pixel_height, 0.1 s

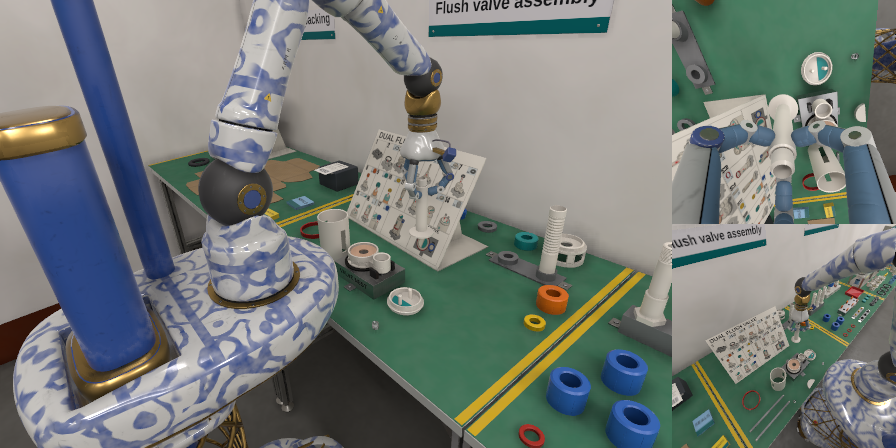R 163 367 837, 0 100 -1, -100 0 8, 20, tips 0 -19 131, 15 9 132, -16 9 132. Base. Camera 593, -4 45 89, 100 8 0

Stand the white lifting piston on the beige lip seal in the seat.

R389193228500489501485t500513490i479488482m520488483 B500500500
